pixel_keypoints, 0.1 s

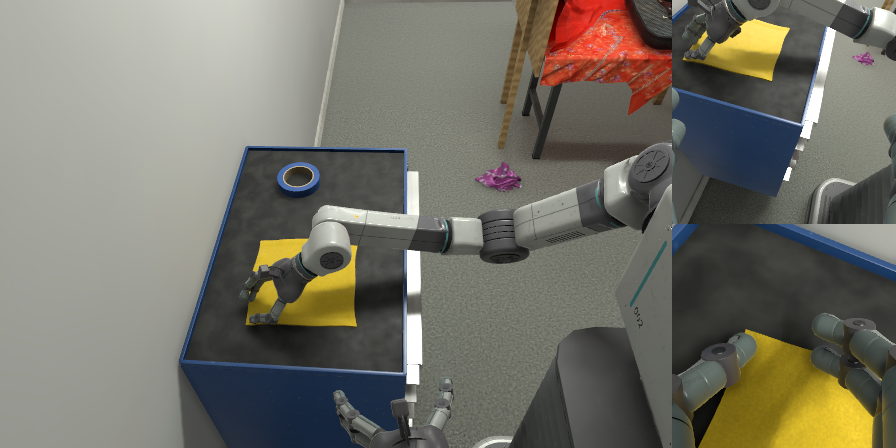R -178 176 1131, -71 55 43, -31 -80 51, 35, tips 0 -27 146, 12 26 147, -12 25 146. L 80 238 733, -7 -31 95, 98 -18 1, 126, tips 0 75 145, 12 -74 147, -12 -74 147. Camera 1935, -5 -67 -74

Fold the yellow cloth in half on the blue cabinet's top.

R453583507419643505412606508t500500499i500499500m500500500 L574848500
